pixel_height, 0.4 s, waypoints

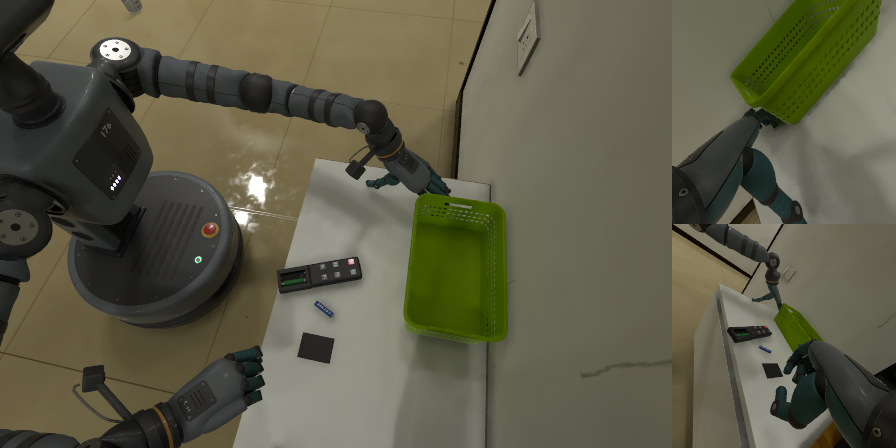R -154 623 64, 27 94 21, 74 -34 59, 10, tips 18 29 106, 18 65 108, 6 43 74, -10 40 66, -21 39 60. L 134 706 426, -2 100 1, -89 -2 46, 96, tips 15 36 106, 21 -130 107, 4 -130 108, -13 -130 104, -31 -124 85. Camera 714, -2 88 47, 100 2 0

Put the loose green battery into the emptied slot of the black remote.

R246372091500500500501t500500500i500500500m500500500r500500500l500500500 L402202001500500499500t499500500i500500500m500500500r500500500l500500500
